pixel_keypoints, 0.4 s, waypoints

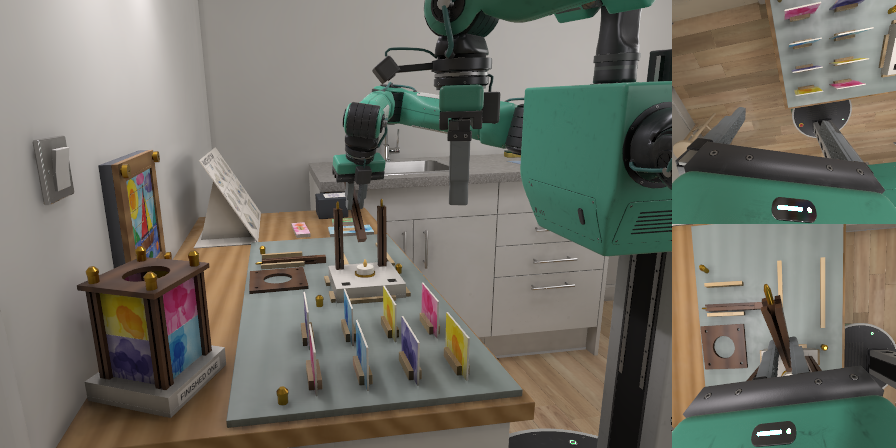R 44 -49 1160, -7 82 57, 96 -9 25, 17. L 154 -49 618, 3 97 25, 22 -25 94, 110. Base. Camera 1225, -3 -97 -25

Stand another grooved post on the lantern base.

R534389430512455438519453441 L623294499 B500500500
